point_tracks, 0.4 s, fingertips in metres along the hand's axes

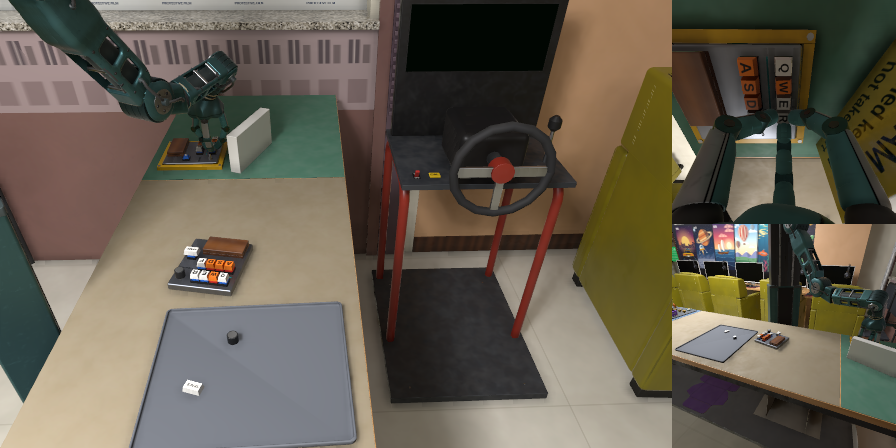R -351 -222 1418, 0 81 58, 89 27 -37, 9, tips 0 -17 152, 12 7 152, -7 4 152. Base. Camera 1495, 1 -81 -58
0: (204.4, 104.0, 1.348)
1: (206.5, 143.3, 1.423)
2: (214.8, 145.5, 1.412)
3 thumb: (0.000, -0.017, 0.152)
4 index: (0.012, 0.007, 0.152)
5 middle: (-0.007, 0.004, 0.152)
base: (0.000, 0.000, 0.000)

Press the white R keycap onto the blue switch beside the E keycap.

0: (204.4, 104.6, 1.349)
1: (206.5, 143.8, 1.424)
2: (214.9, 146.1, 1.413)
3 thumb: (0.000, -0.018, 0.152)
4 index: (0.014, 0.008, 0.152)
5 middle: (-0.008, 0.004, 0.152)
